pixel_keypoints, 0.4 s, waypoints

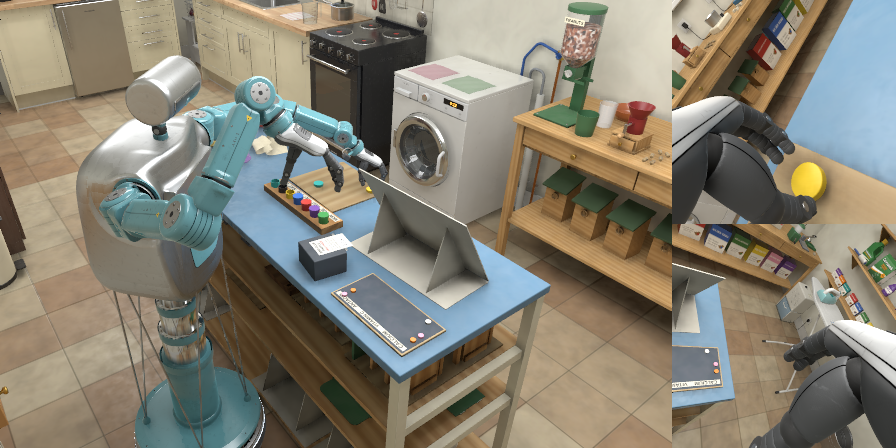R -54 -91 1245, 0 84 55, 99 8 -12, 96, tips 15 -12 123, 21 106 124, 4 106 125. L 131 -155 2148, 0 84 54, -99 6 -10, 46, tips 15 -17 124, 23 -77 125, 6 -77 125. Base. Camera 1090, 0 -84 -55

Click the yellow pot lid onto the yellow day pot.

R473359500 L534399504523443504544442504t500500500i500500500 B500500500
